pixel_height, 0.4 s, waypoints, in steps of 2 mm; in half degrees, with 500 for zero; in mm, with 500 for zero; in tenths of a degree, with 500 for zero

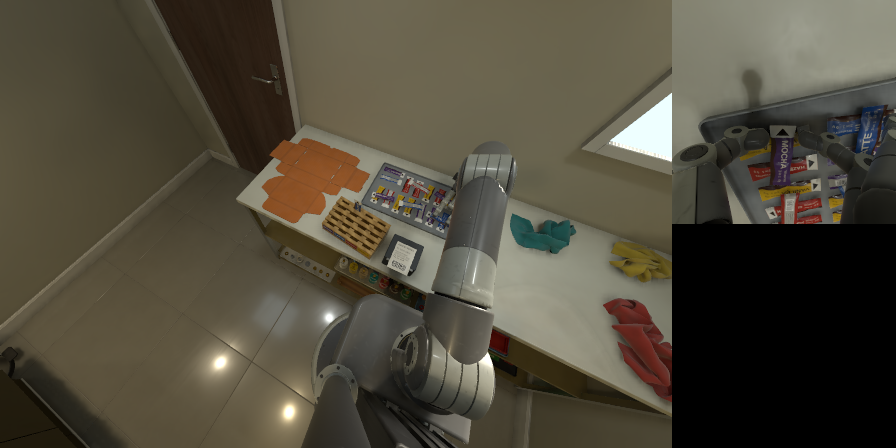R 536 844 589, -4 100 -5, -67 -6 -74, 35, tips 0 -30 157, 30 125 157, 0 28 160, -30 124 157. Base. Camera 1658, 0 87 50, 100 0 0

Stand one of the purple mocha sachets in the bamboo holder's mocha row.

R452203407500500500485t500505500i500500500m500491500r500500500 B500500500
